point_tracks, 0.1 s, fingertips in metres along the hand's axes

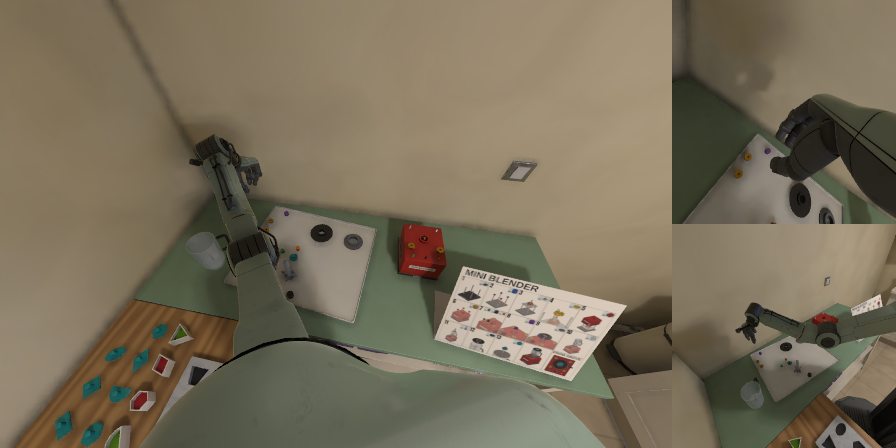R -345 -154 892, 1 65 76, 17 -75 64, 31, tips 20 31 149, 31 81 150, 8 81 150, -13 49 79. Base. Head -29 49. Camera 874, 0 -65 -76
0: (238.2, 158.1, 0.801)
1: (245.6, 188.5, 0.876)
2: (250.9, 180.3, 0.909)
3 thumb: (0.020, 0.031, 0.149)
4 index: (0.031, 0.081, 0.150)
5 middle: (0.008, 0.081, 0.150)
6 ring: (-0.013, 0.049, 0.079)
base: (0.000, 0.000, 0.000)
head: (-0.499, 0.861)

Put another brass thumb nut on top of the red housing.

0: (239.9, 162.7, 0.816)
1: (247.0, 192.2, 0.891)
2: (252.2, 184.0, 0.923)
6 ring: (-0.013, 0.048, 0.079)
